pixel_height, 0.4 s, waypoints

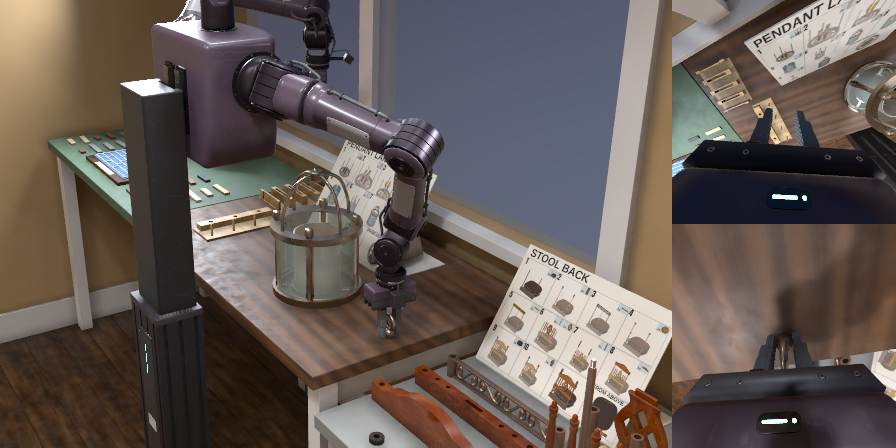R 121 973 1723, -1 100 1, 90 0 45, 23. L -51 623 2356, 0 100 0, 6 0 -100, 32. Base. Camera 990, 0 38 92, 100 0 0

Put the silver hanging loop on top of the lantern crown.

R387322031500495499477 L317109366 B500500500
